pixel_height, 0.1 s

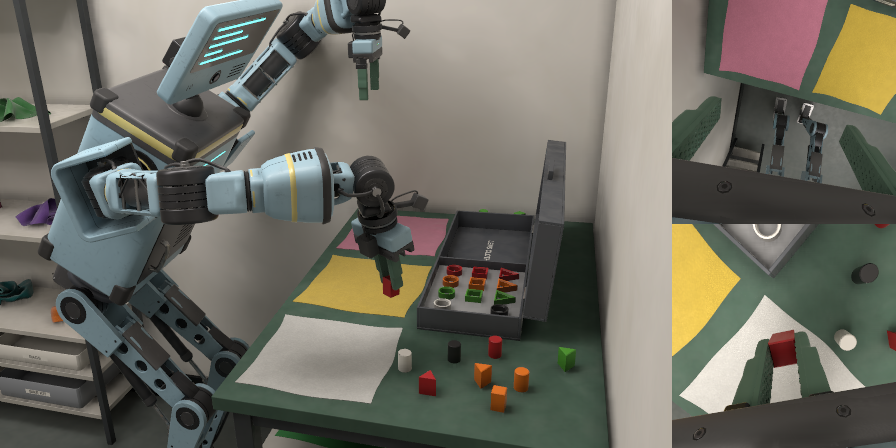R 74 578 1147, 16 98 15, 61 2 -80, 21. L 64 325 1654, 1 100 0, -26 0 -97, 110. Base. Camera 718, -2 37 93, 100 5 0

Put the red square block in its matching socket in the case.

R394279141499500500494 L369089392
